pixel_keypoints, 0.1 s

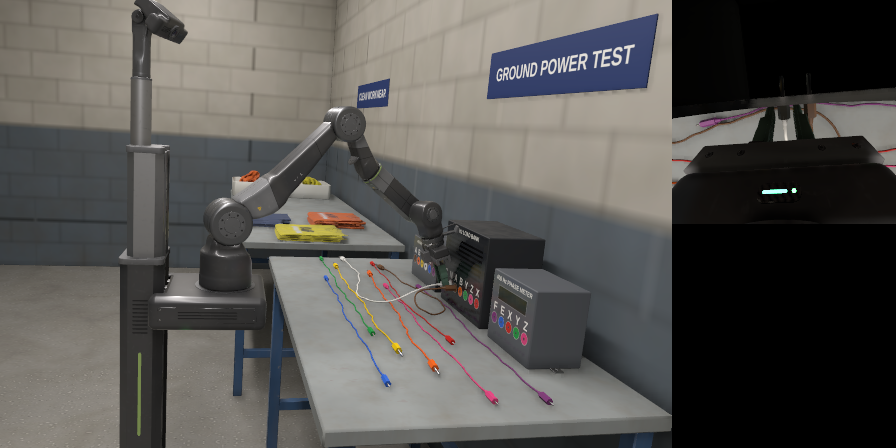R 334 177 1756, 27 93 23, 19 19 -96, 26. Base. Camera 1370, 7 -98 -17

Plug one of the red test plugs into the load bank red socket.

R595527499601577502608584496 B500500500
